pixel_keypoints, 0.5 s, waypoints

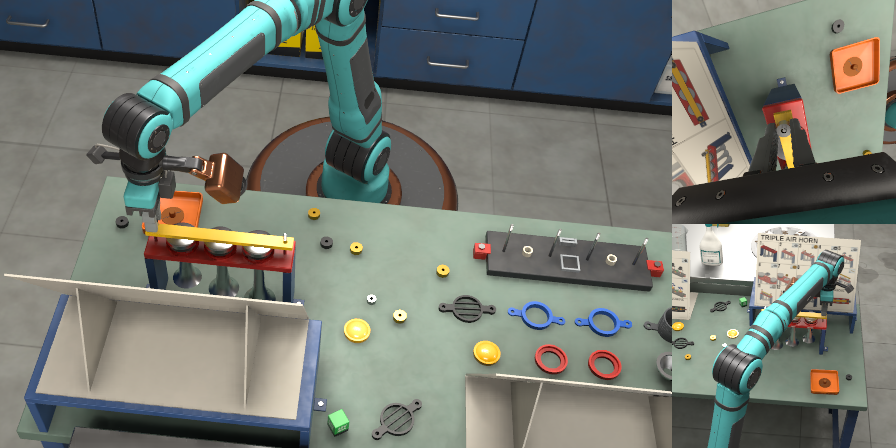R -318 -8 1490, -6 64 77, 8 -76 64, 17. Camera 1374, 5 -64 -77

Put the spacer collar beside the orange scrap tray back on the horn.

R310429506316508507320488504
